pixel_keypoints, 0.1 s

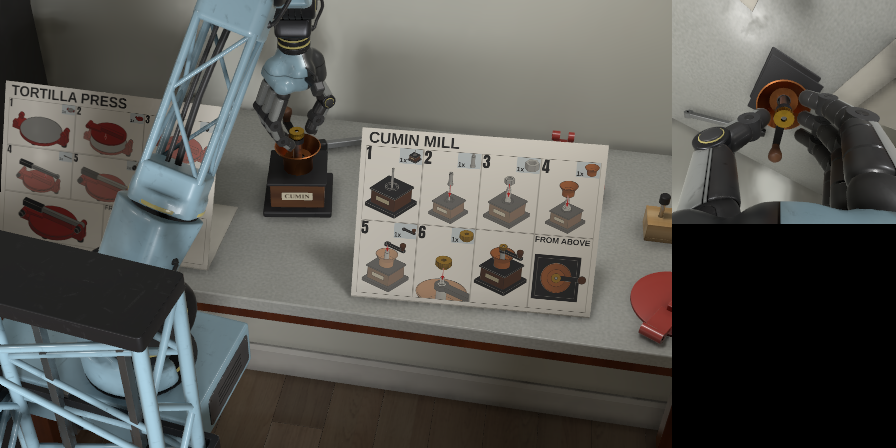R -75 -184 1908, 0 77 64, -90 28 -34, 36, tips 0 -31 175, 30 28 178, 0 29 178, -30 28 178. Camera 1237, 0 -77 -63

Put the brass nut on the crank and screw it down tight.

R458275500468347503452364497t500499500i500499500m500500500r500501500
